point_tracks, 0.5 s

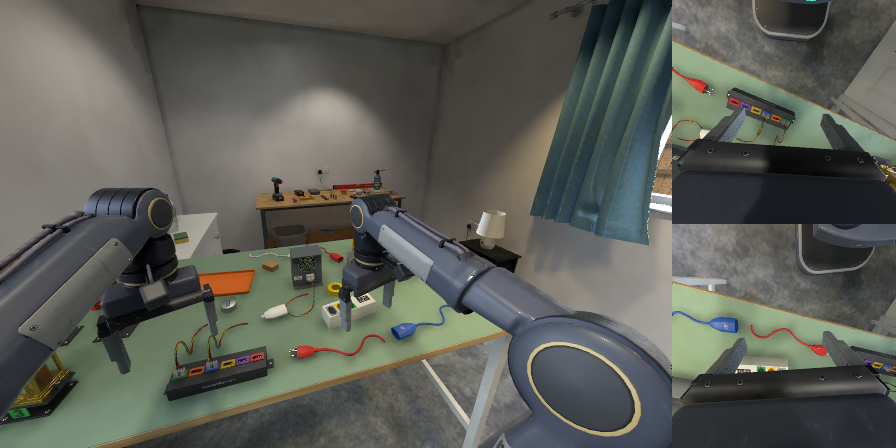R 69 191 511, 0 94 34, -81 20 -55, 110. L -268 196 386, 0 94 34, -81 20 -55, 110. Base. Camera 517, 0 -94 -34
0: (369.8, 262.0, 0.471)
1: (387.5, 299.7, 0.547)
2: (343.3, 324.0, 0.475)
10: (152.3, 279.8, 0.346)
11: (119.2, 363.6, 0.350)
12: (214.7, 325.4, 0.422)
base: (0.000, 0.000, 0.000)

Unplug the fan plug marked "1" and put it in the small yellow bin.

0: (364.5, 260.2, 0.487)
1: (380.2, 296.8, 0.563)
2: (339.5, 317.5, 0.499)
10: (152.5, 279.4, 0.346)
11: (119.5, 363.3, 0.351)
12: (214.8, 325.1, 0.422)
